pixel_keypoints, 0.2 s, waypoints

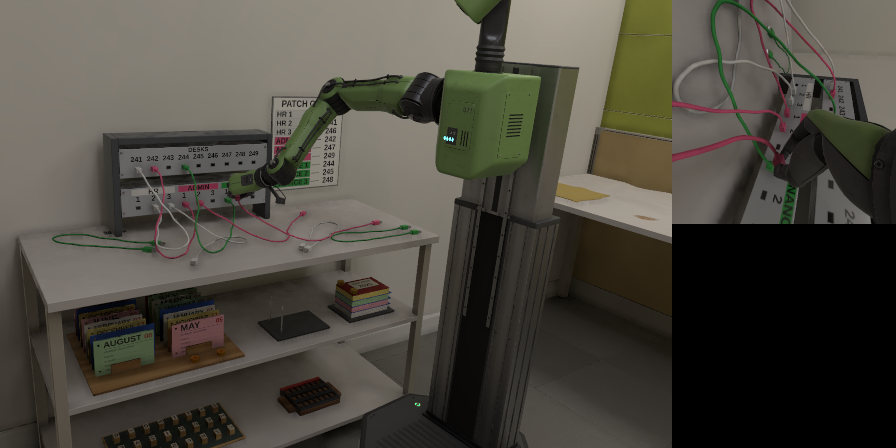R -313 -89 1838, -29 26 92, -95 1 -30, 2, tips 15 35 124, 16 59 125, 7 45 62, -10 43 56. Base. Camera 1352, 7 -95 -30

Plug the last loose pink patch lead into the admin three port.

R397436501391459497387459497t505534484i507467483m500500500r500500500 B500500500
